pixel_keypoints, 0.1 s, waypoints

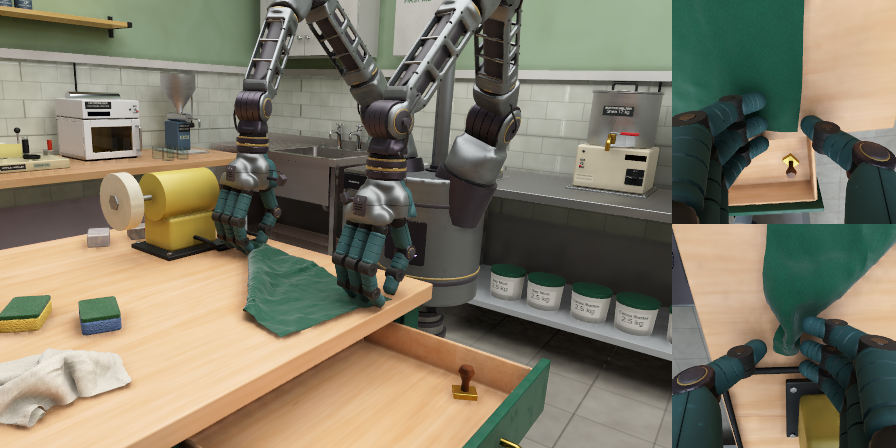R -230 40 1434, -6 97 22, -63 13 -77, 48, tips 0 -40 232, 37 36 235, 0 36 234, -37 36 234. L 90 133 1134, -5 98 21, 73 -11 68, 48, tips 0 39 232, 37 -37 234, 0 -37 234, -37 -36 234. Camera 1308, 4 -97 -24

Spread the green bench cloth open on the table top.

R415455500422518498406524502t500504500i500495500m500495500r500495500 L544510500550588498531596502t500496500i500504500m500505500r500505500
